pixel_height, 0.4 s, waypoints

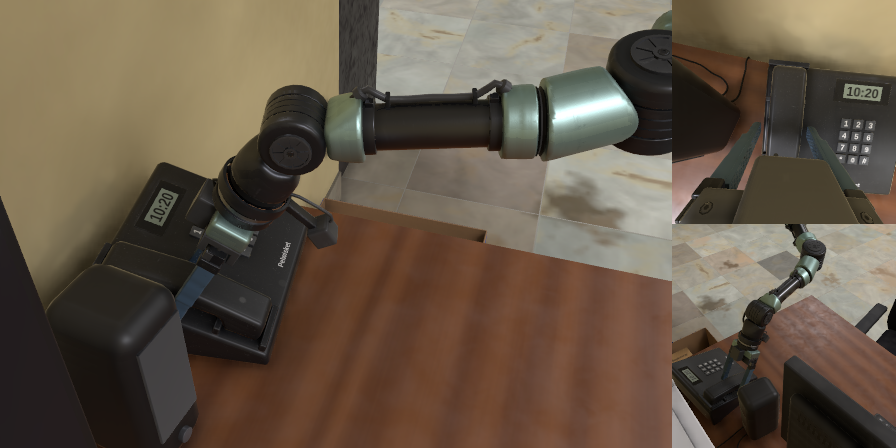R -157 564 548, -50 86 8, 17 0 99, 66. Camera 645, 0 66 75, 100 0 0

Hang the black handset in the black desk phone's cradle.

R196236151500500500512
